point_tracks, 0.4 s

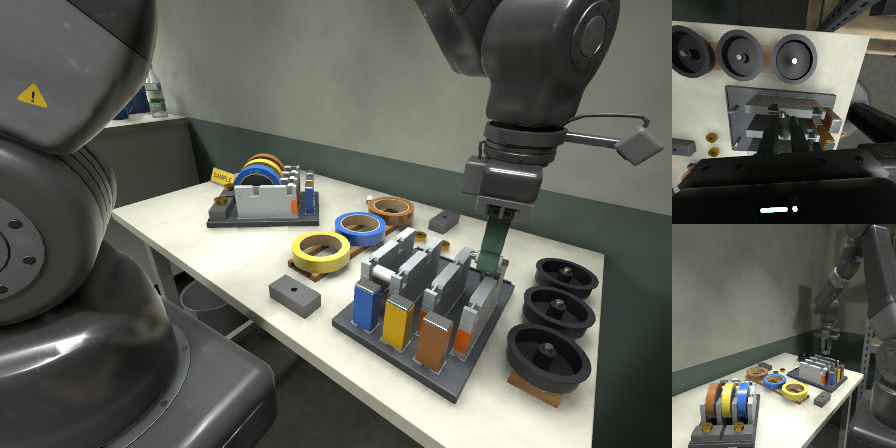R 183 38 372, 0 89 47, -50 40 -77, 15. Base. Camera 331, 1 -89 -46
0: (515.5, 156.1, 0.317)
1: (490.1, 248.3, 0.386)
2: (486.4, 262.7, 0.359)
base: (0.000, 0.000, 0.000)

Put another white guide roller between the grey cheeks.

0: (482.0, 173.6, 0.294)
1: (461.1, 272.0, 0.357)
2: (454.5, 280.6, 0.343)
